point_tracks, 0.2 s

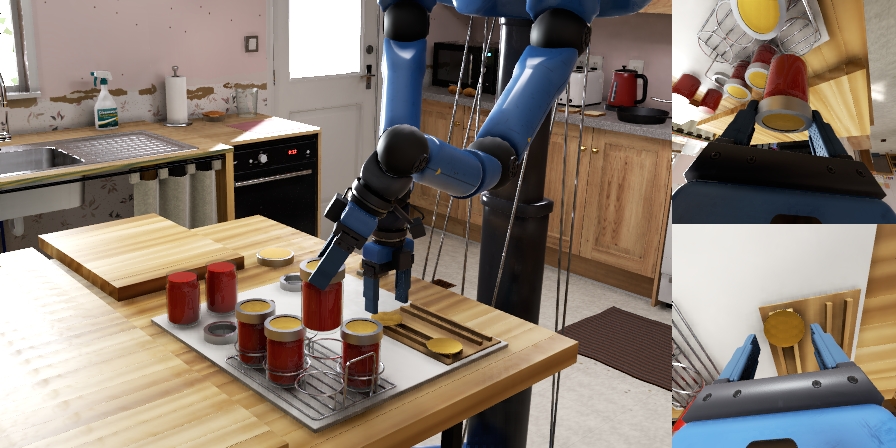R 99 150 1550, -1 95 30, 75 -19 63, 72. L -20 71 1224, -53 80 29, -7 30 -95, 69. Base. Camera 669, 1 -95 -30
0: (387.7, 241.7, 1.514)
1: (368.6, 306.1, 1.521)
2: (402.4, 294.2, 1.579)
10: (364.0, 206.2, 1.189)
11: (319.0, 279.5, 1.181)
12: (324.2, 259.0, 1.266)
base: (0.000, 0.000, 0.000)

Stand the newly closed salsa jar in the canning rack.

0: (387.9, 241.6, 1.514)
1: (368.8, 306.0, 1.522)
2: (402.6, 294.1, 1.579)
10: (362.9, 230.0, 1.194)
11: (318.6, 300.7, 1.195)
12: (322.7, 283.3, 1.262)
